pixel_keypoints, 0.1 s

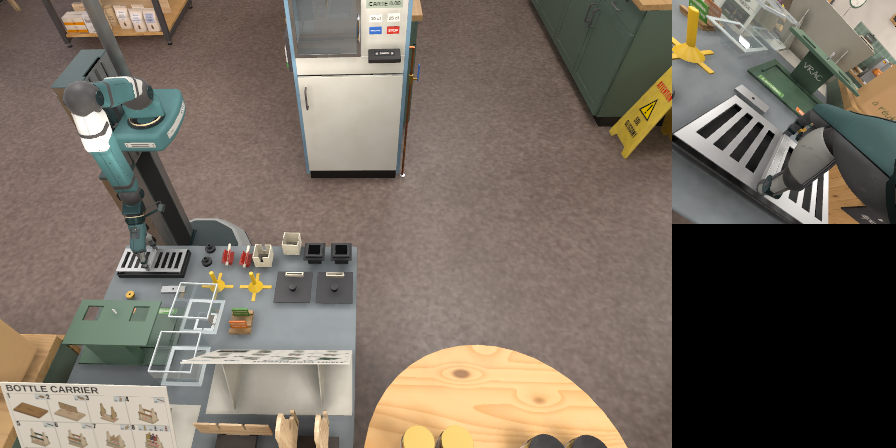R -661 120 1584, 10 66 75, -4 75 -66, 52, tips 15 1 125, 15 90 126, 6 45 63. Base. Camera 2067, -5 -64 -76

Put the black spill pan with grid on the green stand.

R301520505318542501314561508t500519500i501480499m500500500 B500500500
